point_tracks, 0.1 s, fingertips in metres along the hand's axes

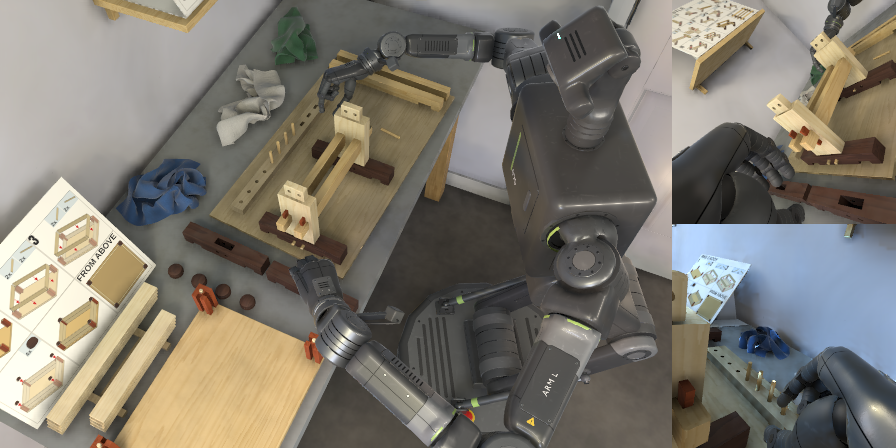R -17 -293 1530, -32 86 40, -92 -19 -34, 10, tips 15 29 125, 15 65 126, 6 43 74, -10 40 66, -21 40 59. L -36 117 1164, -21 19 96, 21 97 -15, 26, tips 15 -27 125, 21 -68 126, 4 -67 125, -12 -68 121, -27 -70 109. Base. Camera 1223, -3 -55 -83
0: (344.0, 63.5, 1.482)
1: (334.0, 110.1, 1.535)
2: (323.1, 107.2, 1.525)
3 thumb: (0.015, 0.029, 0.125)
4 index: (0.015, 0.065, 0.126)
5 middle: (0.006, 0.043, 0.074)
6 ring: (-0.010, 0.040, 0.066)
7 little: (-0.021, 0.040, 0.059)
10: (328.8, 276.7, 1.048)
11: (319.0, 294.6, 1.160)
12: (314.3, 271.5, 1.167)
13 thumb: (0.015, -0.027, 0.125)
14 index: (0.021, -0.068, 0.126)
15 middle: (0.004, -0.067, 0.125)
16 ring: (-0.012, -0.068, 0.121)
17 little: (-0.027, -0.070, 0.109)
base: (0.000, 0.000, 0.000)

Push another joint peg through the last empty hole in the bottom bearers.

0: (336.3, 61.9, 1.472)
1: (324.9, 107.4, 1.533)
2: (315.0, 105.5, 1.516)
5 middle: (0.006, 0.044, 0.074)
10: (328.8, 276.7, 1.048)
11: (319.1, 294.6, 1.160)
12: (314.3, 271.5, 1.167)
16 ring: (-0.012, -0.067, 0.121)
17 little: (-0.028, -0.069, 0.110)
